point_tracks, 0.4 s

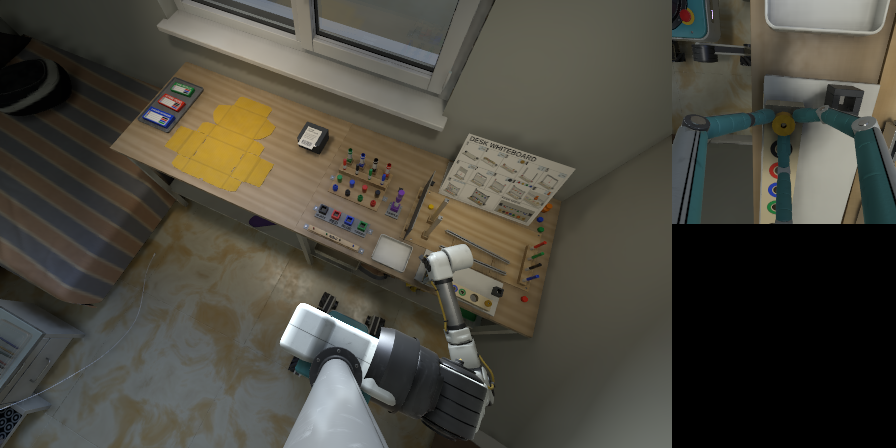R 384 212 1210, 0 36 93, 79 -57 22, 23, tips 0 -18 199, 15 9 200, -16 9 200. Base. Camera 1254, 0 -36 -93
0: (438.7, 268.6, 1.098)
1: (425.2, 278.3, 1.205)
2: (432.8, 271.8, 1.215)
3: (0.000, -0.018, 0.199)
4: (0.015, 0.009, 0.200)
5: (-0.016, 0.009, 0.200)
base: (0.000, 0.000, 0.000)

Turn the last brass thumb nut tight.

0: (438.8, 268.5, 1.098)
1: (426.6, 276.7, 1.207)
2: (431.5, 273.2, 1.212)
3: (0.000, -0.006, 0.197)
4: (0.003, 0.002, 0.195)
5: (-0.001, 0.001, 0.195)
